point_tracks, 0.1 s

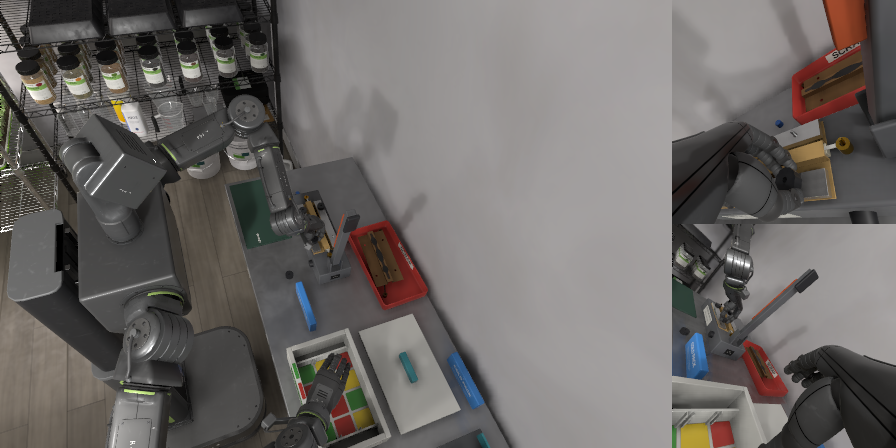R -22 343 912, 11 20 97, 37 -92 15, 81, tips 13 -11 103, 18 89 104, 3 89 105, -11 90 102, -24 88 86. L -68 48 1259, -7 59 80, -67 57 -48, 16, tips 13 -27 104, 21 -55 106, 5 -57 104, -8 -34 51, -18 -33 45. Base. Camera 1978, 7 -59 -80
0: (316.7, 387.9, 0.795)
1: (316.4, 399.9, 0.905)
2: (333.3, 355.8, 0.920)
3: (0.013, -0.011, 0.103)
4: (0.018, 0.089, 0.104)
5: (0.003, 0.089, 0.105)
6: (-0.011, 0.090, 0.102)
7: (-0.024, 0.088, 0.086)
10: (314.2, 214.9, 1.163)
11: (308.8, 242.3, 1.250)
12: (317.1, 235.4, 1.268)
13: (0.013, -0.027, 0.104)
14: (0.021, -0.055, 0.106)
15: (0.005, -0.057, 0.104)
16: (-0.008, -0.034, 0.051)
17: (-0.018, -0.033, 0.045)
base: (0.000, 0.000, 0.000)

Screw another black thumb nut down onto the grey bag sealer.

0: (316.6, 387.7, 0.795)
1: (316.3, 399.7, 0.905)
2: (333.2, 355.6, 0.920)
3: (0.013, -0.010, 0.104)
7: (-0.023, 0.088, 0.086)
10: (314.3, 214.6, 1.163)
11: (310.0, 239.8, 1.256)
12: (316.0, 237.1, 1.263)
13: (0.014, -0.047, 0.096)
14: (0.018, -0.043, 0.102)
15: (0.004, -0.049, 0.101)
16: (-0.008, -0.034, 0.049)
17: (-0.018, -0.034, 0.043)
